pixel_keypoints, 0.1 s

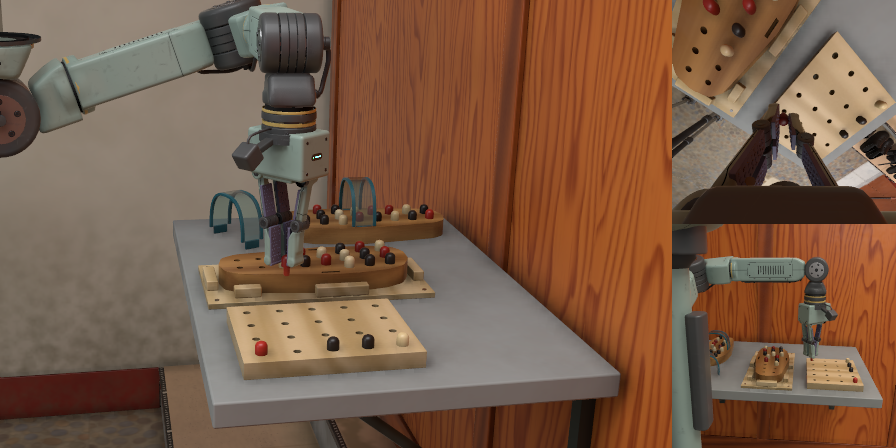R -58 31 1179, -2 96 28, 79 19 -58, 11. Camera 465, 3 -96 -29

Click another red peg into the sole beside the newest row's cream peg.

R450379538443517534455523540
